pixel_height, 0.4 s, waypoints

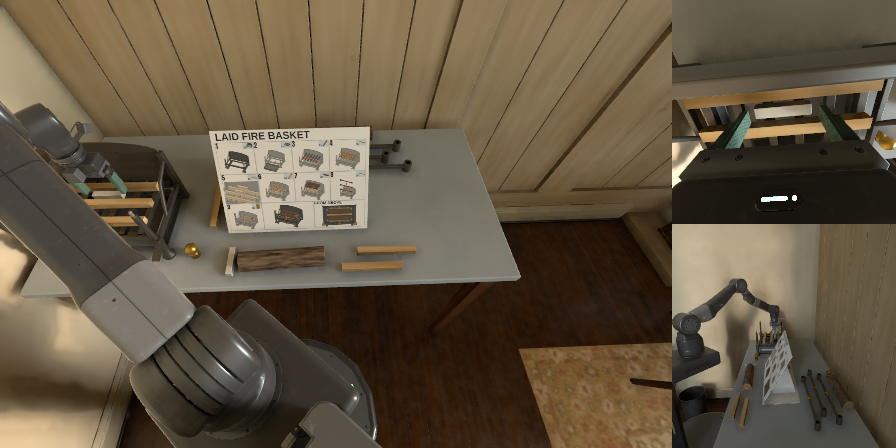R -656 683 570, 1 100 1, 100 -1 1, 96. Base. Camera 810, 0 83 55, 100 0 0

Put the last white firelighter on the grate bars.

R124194153496543501500 B500500500
